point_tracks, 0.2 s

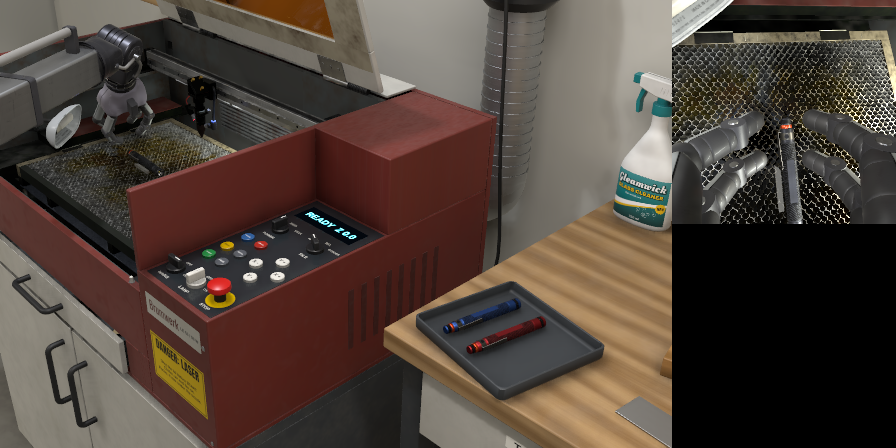R -444 -200 1790, -16 51 84, 80 -44 41, 30, tips 18 -23 146, 18 23 147, -18 23 147, -18 -23 147. Camera 746, 0 -88 -48
0: (120.8, 91.0, 1.688)
1: (113.3, 132.4, 1.779)
2: (134.6, 123.1, 1.800)
3: (0.018, -0.023, 0.146)
4: (0.018, 0.023, 0.147)
5: (-0.018, 0.023, 0.147)
6: (-0.018, -0.023, 0.147)

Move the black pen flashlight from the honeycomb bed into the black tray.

0: (122.3, 102.7, 1.699)
1: (114.6, 142.7, 1.791)
2: (136.0, 133.2, 1.811)
3: (0.018, -0.023, 0.147)
